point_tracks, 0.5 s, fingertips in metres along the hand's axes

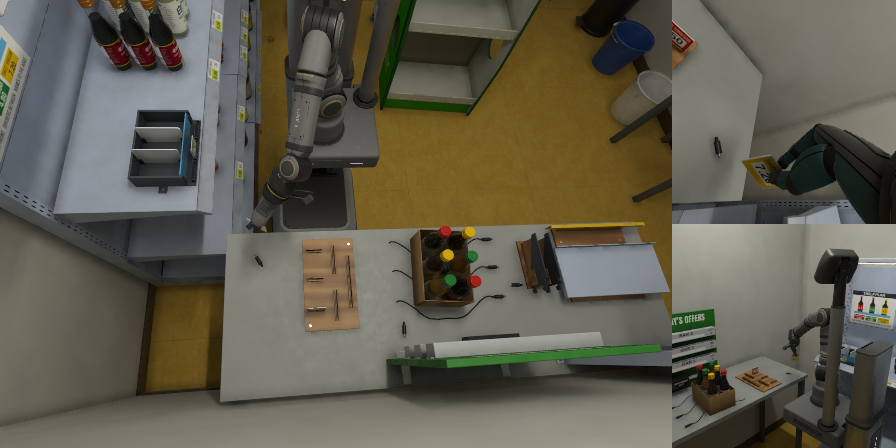R -217 -1 977, -42 24 88, -49 75 -44, 0, tips 13 32 104, 14 43 105, 5 37 59. Base. Camera 1098, 9 -35 -93
0: (266.0, 211.0, 0.872)
1: (257.1, 219.9, 0.982)
2: (252.8, 225.5, 0.973)
3 thumb: (0.013, 0.032, 0.104)
4 index: (0.014, 0.043, 0.105)
5 middle: (0.005, 0.037, 0.059)
base: (0.000, 0.000, 0.000)

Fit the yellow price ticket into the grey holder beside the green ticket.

0: (226.1, 170.7, 0.871)
1: (225.9, 181.3, 0.985)
2: (219.5, 185.0, 0.978)
3 thumb: (0.013, 0.035, 0.103)
4 index: (0.015, 0.039, 0.104)
5 middle: (0.005, 0.037, 0.060)
